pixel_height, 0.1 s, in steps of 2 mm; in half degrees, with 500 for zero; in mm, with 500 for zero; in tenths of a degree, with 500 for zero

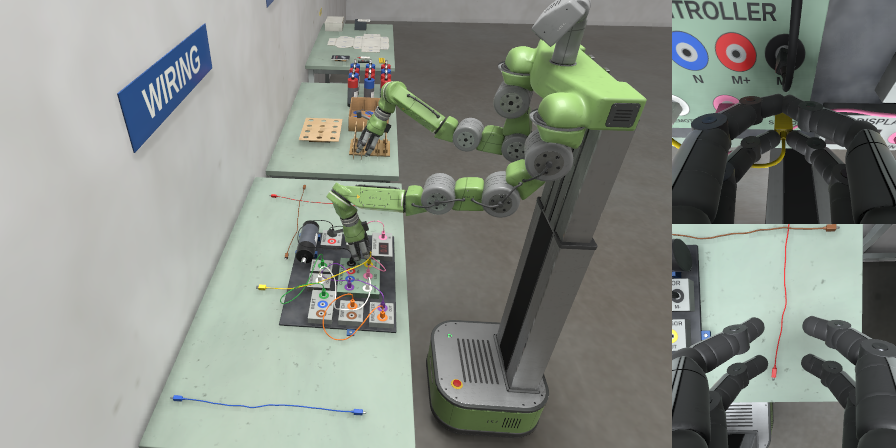R 108 858 1671, -41 91 3, 8 0 100, 30, tips 18 -23 147, 18 23 146, -18 23 147, -18 -23 147. L 97 1055 1257, 32 95 -2, 8 0 100, 0, tips 18 4 142, 18 -6 144, -18 -10 147, -18 10 147. Base. Camera 1925, 0 59 81, 100 0 0

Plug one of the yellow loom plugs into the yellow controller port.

R362148534500500500499t500501500i500500500m500500500r500499500 L362254437500500501500t500498498i500509496m500518491r500482491 B500500500
